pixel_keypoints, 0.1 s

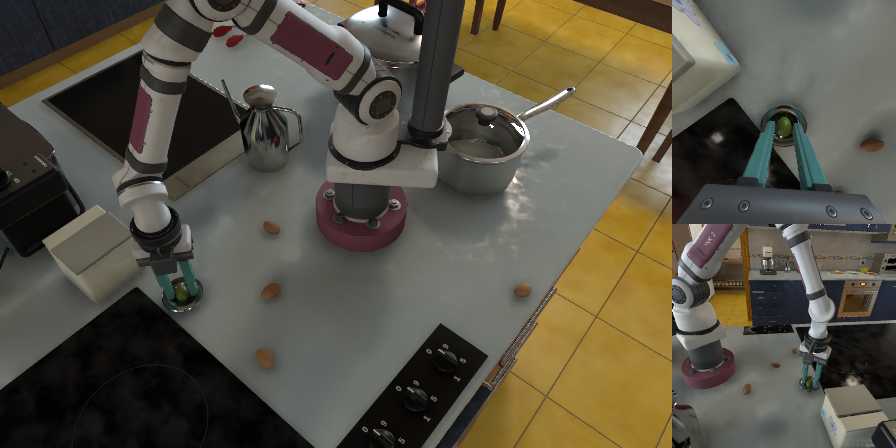R -257 108 897, 0 65 76, 98 -15 12, 26. Camera 775, 0 -65 -76

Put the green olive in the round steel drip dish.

R325519485
